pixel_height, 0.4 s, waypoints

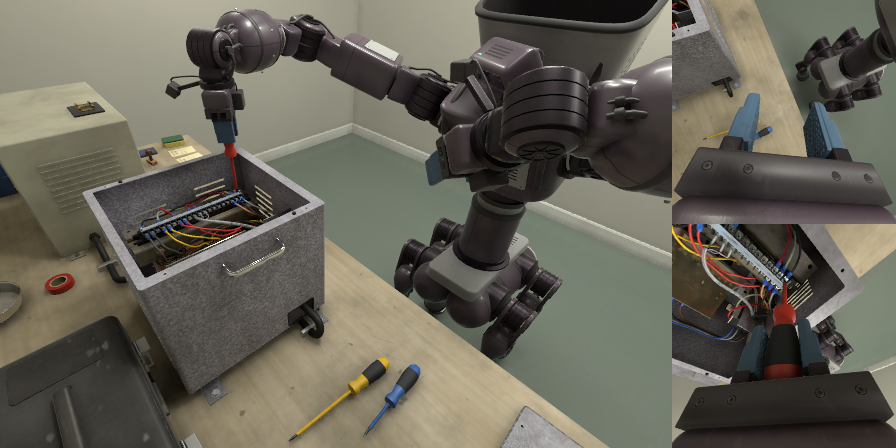R -239 307 735, 2 100 -1, -9 1 100, 30. L 175 233 444, -15 71 69, 98 1 21, 50. Camera 717, 1 61 80, 100 -2 0

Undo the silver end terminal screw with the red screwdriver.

R226141389501422499470 L448170482500500500500
